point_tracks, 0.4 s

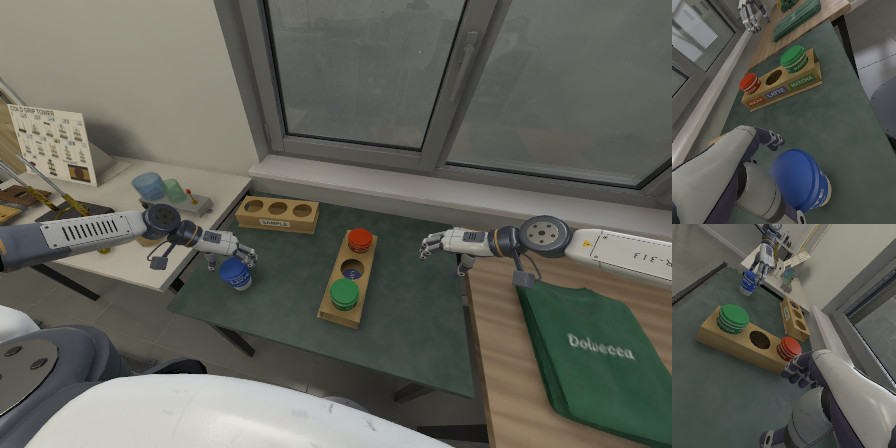R 271 105 582, -12 62 78, -85 -47 25, 73, tips 15 3 125, 21 91 126, 4 91 125, -13 91 122, -27 93 108. L -306 124 666, 0 68 74, -98 14 -12, 96, tips 15 12 123, 24 -106 124, 7 -107 125, -10 -40 66, -21 -39 60. Base. Camera 1396, 0 -67 -74
0: (465.7, 237.1, 0.489)
1: (456.7, 272.7, 0.571)
2: (422.5, 254.2, 0.594)
3: (0.015, 0.003, 0.125)
4: (0.021, 0.091, 0.126)
5: (0.004, 0.091, 0.125)
6: (-0.013, 0.091, 0.122)
7: (-0.027, 0.093, 0.108)
10: (216.0, 239.5, 0.577)
11: (211.3, 267.8, 0.658)
12: (251.9, 261.5, 0.673)
13: (0.015, 0.012, 0.123)
14: (0.024, -0.106, 0.124)
15: (0.007, -0.107, 0.125)
16: (-0.010, -0.040, 0.066)
17: (-0.021, -0.039, 0.060)
base: (0.000, 0.000, 0.000)

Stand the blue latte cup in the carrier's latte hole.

0: (465.8, 237.2, 0.489)
1: (456.8, 272.7, 0.571)
2: (422.6, 254.3, 0.594)
6: (-0.013, 0.091, 0.121)
10: (218.9, 245.4, 0.592)
11: (214.0, 272.4, 0.673)
12: (253.6, 266.2, 0.688)
